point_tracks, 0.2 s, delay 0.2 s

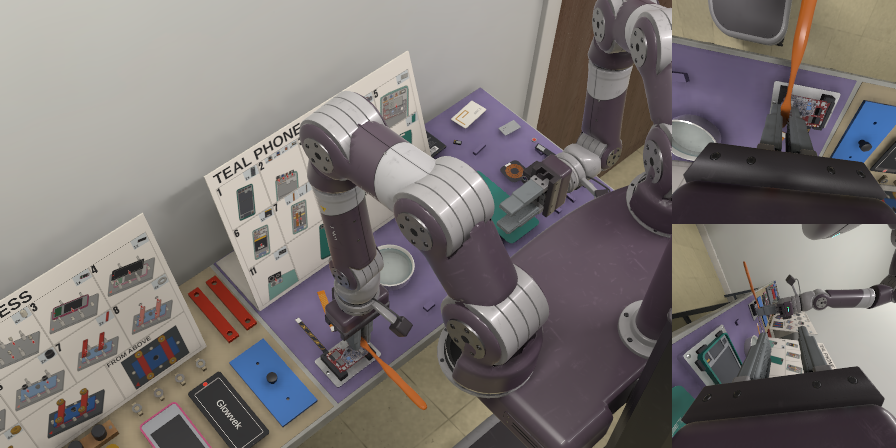R 290 -13 1561, -77 54 -34, -5 -59 -81, 40. L 37 188 1551, 3 59 81, -77 53 -35, 12. Base. Camera 1401, -4 -59 -81
0: (557.1, 177.8, 1.602)
1: (506.1, 225.4, 1.585)
2: (509.6, 204.2, 1.537)
10: (356.1, 298.6, 1.453)
11: (349.7, 341.5, 1.545)
12: (364.3, 330.6, 1.556)
base: (0.000, 0.000, 0.000)

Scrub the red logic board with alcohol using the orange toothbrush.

0: (556.7, 177.7, 1.603)
1: (505.7, 225.3, 1.586)
2: (509.2, 204.0, 1.537)
10: (353.8, 296.9, 1.459)
11: (350.2, 337.5, 1.552)
12: (359.4, 330.7, 1.559)
